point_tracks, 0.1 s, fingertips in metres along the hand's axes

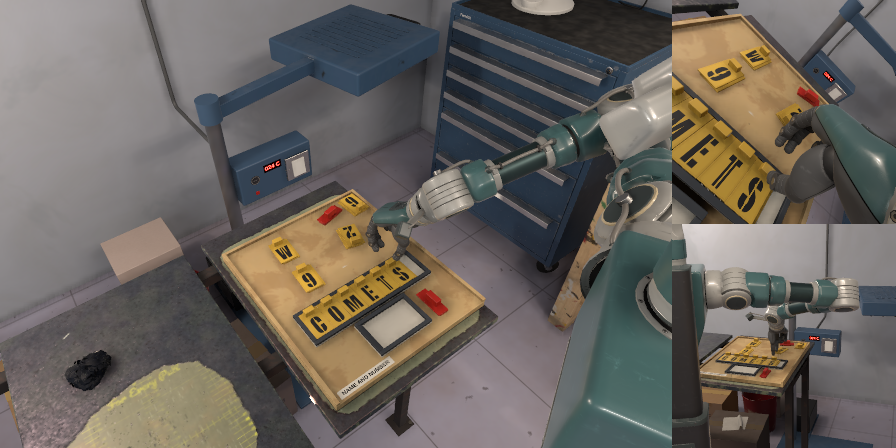R 108 54 1009, 1 74 68, -75 -45 49, 31, tips 15 24 124, 24 70 125, 6 69 125, -10 41 62, -22 41 55. Camera 808, -4 -72 -69
0: (390.3, 205.0, 0.928)
1: (396.0, 254.3, 0.997)
2: (376.8, 242.9, 1.022)
3 thumb: (0.015, 0.024, 0.124)
4 index: (0.024, 0.070, 0.125)
5 middle: (0.006, 0.069, 0.125)
6 ring: (-0.010, 0.041, 0.062)
7 little: (-0.022, 0.041, 0.055)

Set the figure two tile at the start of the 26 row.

0: (386.2, 200.7, 0.931)
1: (394.2, 247.9, 1.004)
2: (371.8, 241.2, 1.020)
4 index: (0.024, 0.069, 0.125)
6 ring: (-0.010, 0.041, 0.064)
7 little: (-0.021, 0.039, 0.058)
